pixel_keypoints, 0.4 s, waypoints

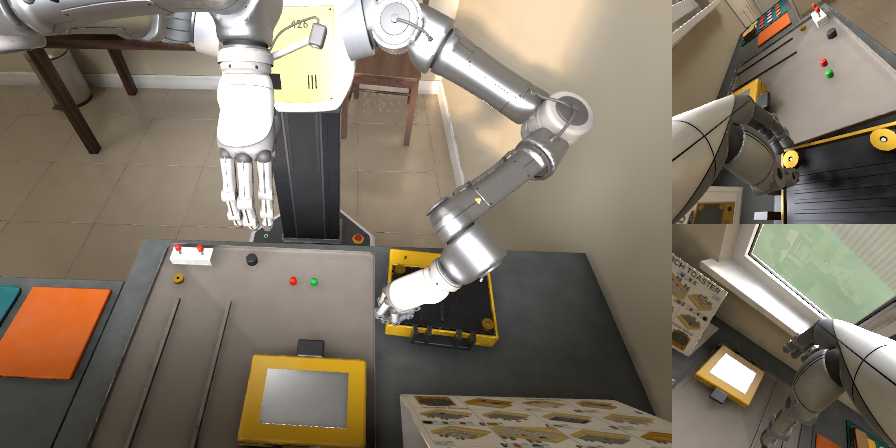R -94 -51 553, 0 64 77, -4 77 -64, 104, tips 9 -10 133, 25 112 135, 7 113 135, -11 113 131. L 134 182 837, 2 63 78, 98 -18 12, 27, tips 15 -29 135, 26 -72 136, 7 -72 135, -11 -43 69. Base. Camera 836, 0 -64 -77

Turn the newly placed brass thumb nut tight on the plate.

R417333500 L569582503566613516557644487t500501500i500500500m500500500r500500502
